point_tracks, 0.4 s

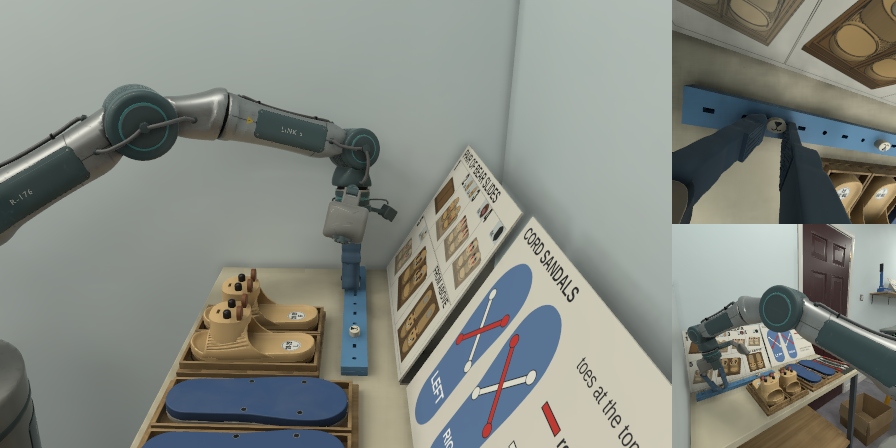R 27 109 1153, -2 99 13, -3 13 -99, 22. Base. Camera 517, 0 -94 -34
0: (350.9, 217.6, 1.137)
1: (349.8, 278.8, 1.174)
2: (349.6, 283.8, 1.132)
base: (0.000, 0.000, 0.000)

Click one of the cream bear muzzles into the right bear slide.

0: (351.3, 214.1, 1.135)
1: (350.0, 275.9, 1.169)
2: (349.8, 280.2, 1.132)
